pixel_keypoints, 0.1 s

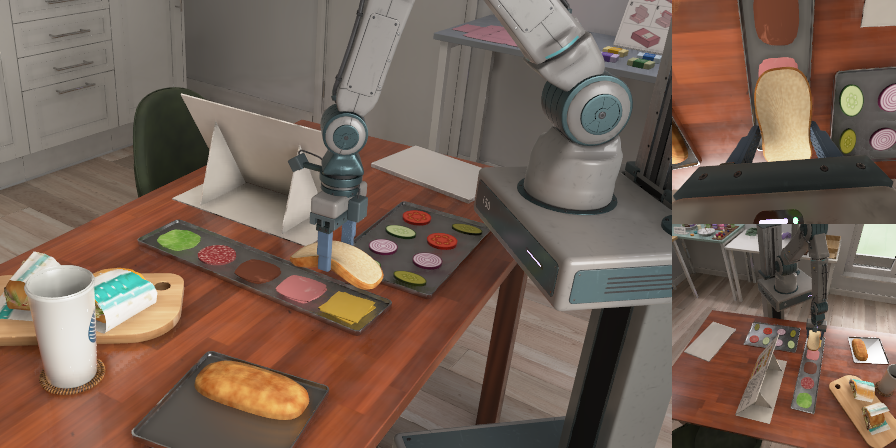R 0 51 1279, -6 89 45, 49 -37 79, 68. Base. Camera 717, 5 -89 -45

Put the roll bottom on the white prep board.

R517430540501537541523510536 B500500500
